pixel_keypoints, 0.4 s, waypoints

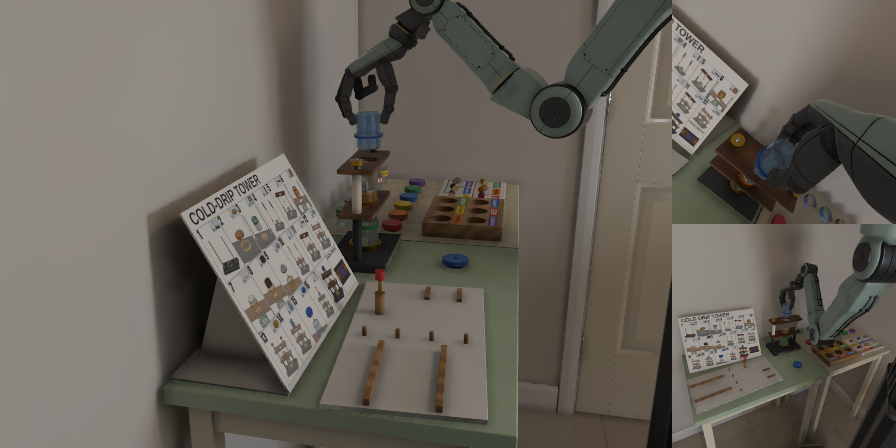R 68 -228 1415, 2 95 31, -99 -2 13, 45, tips 20 24 148, 31 88 150, 8 88 150, -13 52 67. Base. Camera 529, -1 -95 -30

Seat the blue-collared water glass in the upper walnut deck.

R528264509539350511516350507t501515497i499493499m500492498r500500500 B500500500
